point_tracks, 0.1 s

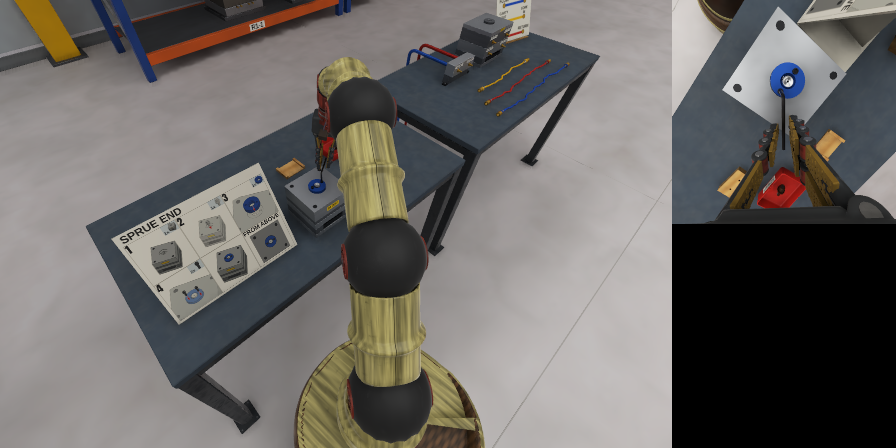R -39 -208 1083, -10 61 79, -99 -17 0, 17. Camera 909, 0 -62 -79
0: (326.3, 130.5, 0.989)
1: (328.8, 161.5, 1.083)
2: (317.9, 159.6, 1.083)

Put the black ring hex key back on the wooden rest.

0: (332.1, 131.3, 0.991)
1: (329.3, 162.1, 1.085)
2: (318.6, 159.1, 1.081)
